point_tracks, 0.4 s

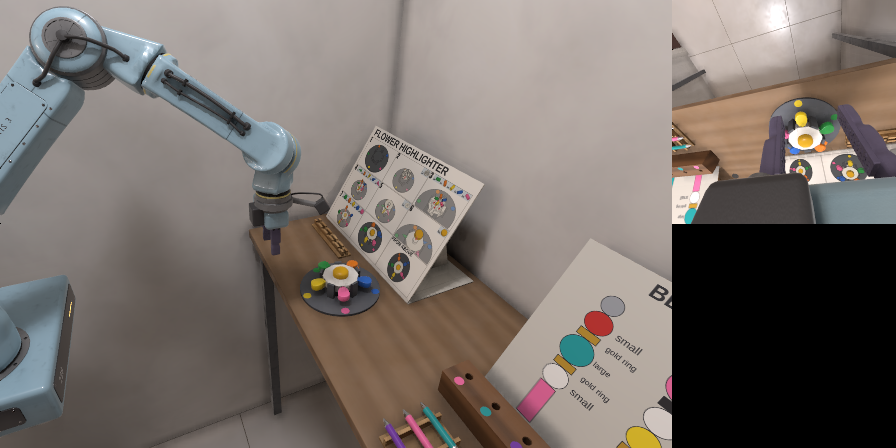R -119 45 776, -5 89 46, -40 -44 80, 50. Base. Camera 596, 3 -86 -51
0: (272.3, 189.0, 0.721)
1: (279.0, 255.2, 0.748)
2: (268.9, 237.6, 0.804)
base: (0.000, 0.000, 0.000)

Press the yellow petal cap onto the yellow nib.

0: (259.9, 191.6, 0.708)
1: (268.9, 257.6, 0.742)
2: (259.3, 238.5, 0.797)
